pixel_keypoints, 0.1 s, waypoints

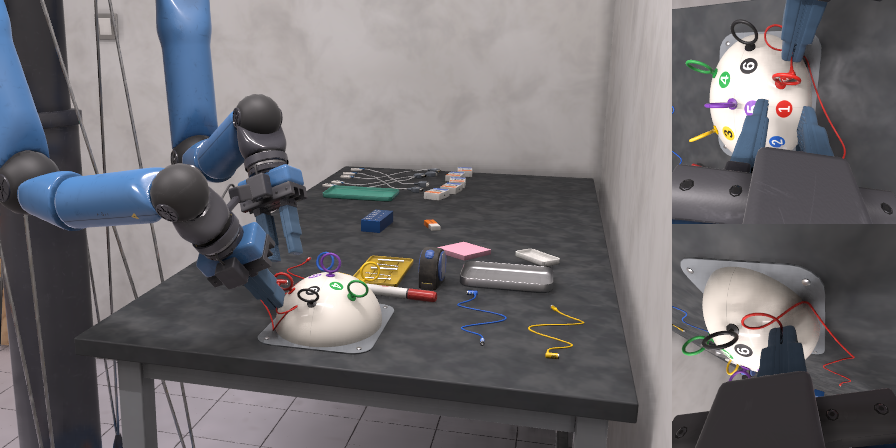R -90 106 1164, 50 66 56, -86 33 38, 1. L -81 40 1228, 20 94 -26, -85 30 43, 30. Base. Camera 442, 0 -97 -24

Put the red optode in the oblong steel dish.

R391524505443600506433605504 L434435498433551499462536497 B500500499
